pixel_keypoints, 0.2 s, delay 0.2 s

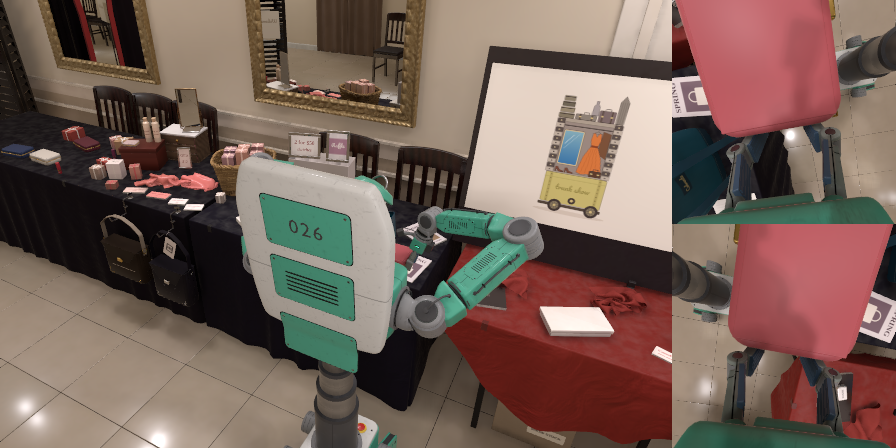R 278 146 1829, -24 75 61, 47 -46 75, 45. L 96 96 1912, 24 89 39, -47 46 -75, 44. Base. Camera 1345, -1 -85 -52

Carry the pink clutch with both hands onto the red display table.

R583522500570562502575551498 L517494499521540501527530497 B505386499
